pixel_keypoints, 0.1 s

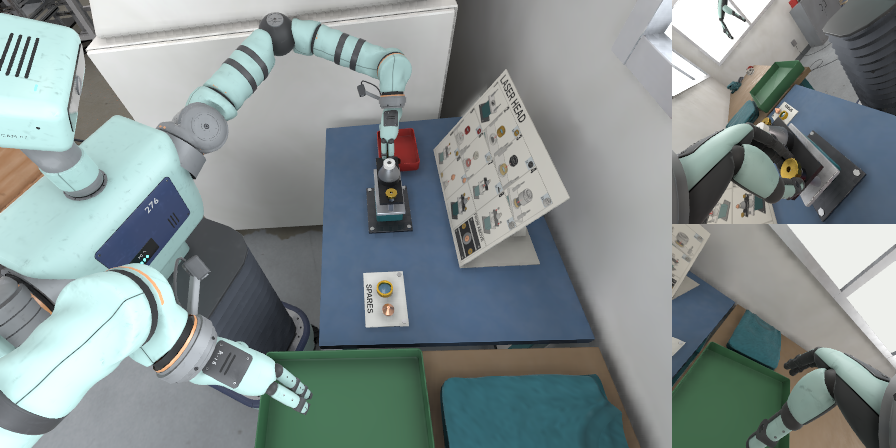R -83 195 427, 11 57 82, 91 28 -32, 81, tips 13 -10 103, 18 89 104, 3 90 105. L 133 -186 898, 11 57 81, 6 -82 57, 23, tips 13 -21 104, 18 -57 106, 3 -56 105. Base. Camera 801, -11 -57 -82

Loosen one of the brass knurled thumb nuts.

R400696500 L550336500549382502549404498t500502500i500498500m500498500
